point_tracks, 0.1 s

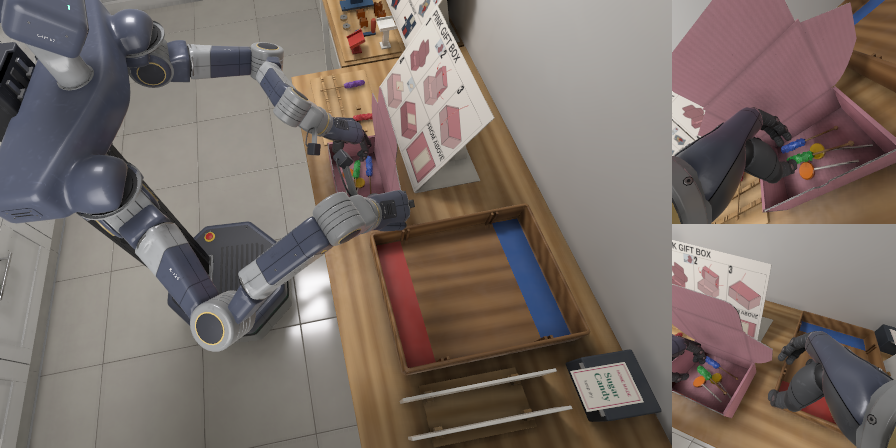R 99 -41 848, -7 0 100, 98 -17 7, 49, tips 15 14 124, 24 76 125, 6 80 125, -10 40 66, -21 39 60. L 45 -180 1054, 15 46 88, -97 22 5, 29, tips 14 -24 125, 24 -69 126, 6 -67 125, -10 -41 58, -22 -41 52. Base. Camera 1798, -5 -46 -88
0: (392.8, 200.4, 0.728)
1: (365.0, 206.6, 0.845)
2: (396.2, 201.1, 0.850)
3: (0.015, 0.014, 0.124)
4: (0.024, 0.076, 0.125)
5: (0.006, 0.080, 0.125)
6: (-0.010, 0.040, 0.066)
7: (-0.021, 0.039, 0.060)
10: (346.3, 125.8, 0.949)
11: (342.9, 158.0, 1.055)
12: (360.7, 153.8, 1.053)
13: (0.014, -0.024, 0.125)
14: (0.024, -0.069, 0.126)
15: (0.006, -0.067, 0.125)
16: (-0.010, -0.041, 0.058)
17: (-0.022, -0.041, 0.052)
base: (0.000, 0.000, 0.000)

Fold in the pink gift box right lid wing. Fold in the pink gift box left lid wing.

0: (412.0, 191.9, 0.735)
1: (384.5, 194.0, 0.852)
2: (407.8, 190.0, 0.856)
3: (0.015, 0.024, 0.124)
4: (0.024, 0.072, 0.125)
5: (0.007, 0.069, 0.125)
7: (-0.022, 0.039, 0.059)
10: (343.0, 104.5, 0.932)
11: (339.0, 142.7, 1.032)
12: (357.9, 138.7, 1.031)
13: (0.015, -0.024, 0.124)
14: (0.024, -0.070, 0.125)
15: (0.006, -0.069, 0.125)
16: (-0.010, -0.040, 0.062)
17: (-0.021, -0.039, 0.058)
